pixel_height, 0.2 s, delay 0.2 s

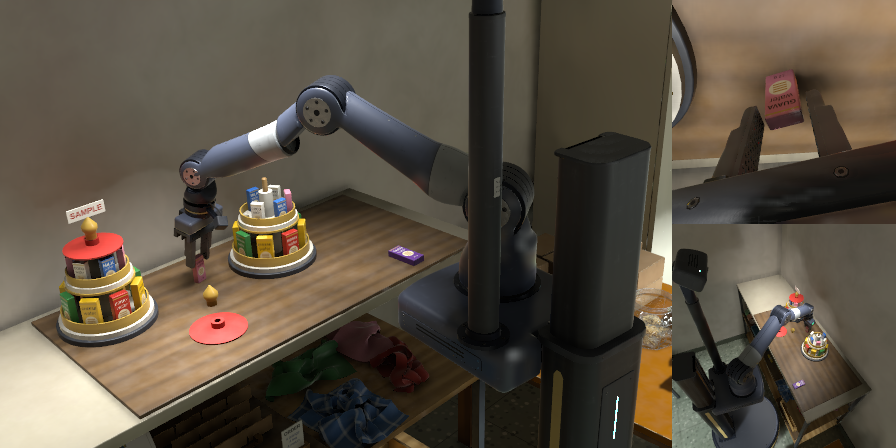R -362 821 1642, -17 98 11, -53 0 -85, 38. Base. Camera 890, -3 42 91, 100 6 0

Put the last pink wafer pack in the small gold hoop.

R197257068500500500486 B500500500
